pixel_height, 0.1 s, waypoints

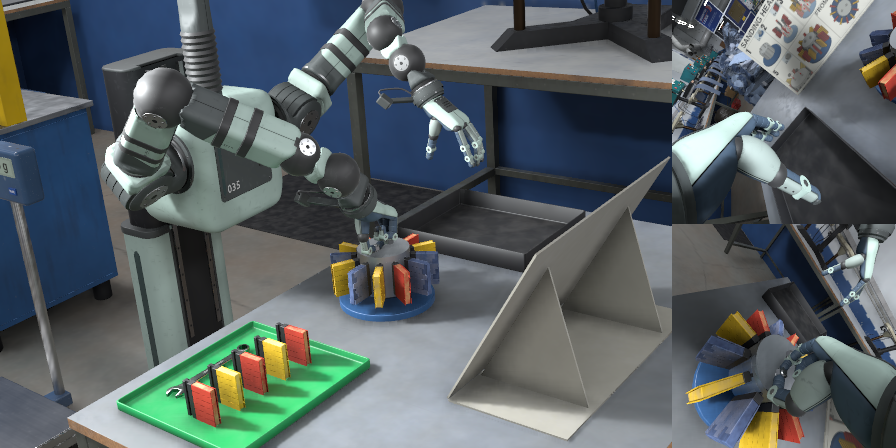R 7 682 1566, 2 100 0, 61 -1 79, 2, tips 15 29 90, 16 50 92, 5 37 55, -8 34 50. L 164 601 1797, 1 100 1, -77 0 64, 81, tips 13 10 103, 18 -89 104, 3 -89 105, -11 -90 102. Base. Camera 784, -3 37 93, 100 9 0

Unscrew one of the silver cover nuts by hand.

R376251102499423501498t500504498i501494497m500500498r500500499 L450157183 B500500500
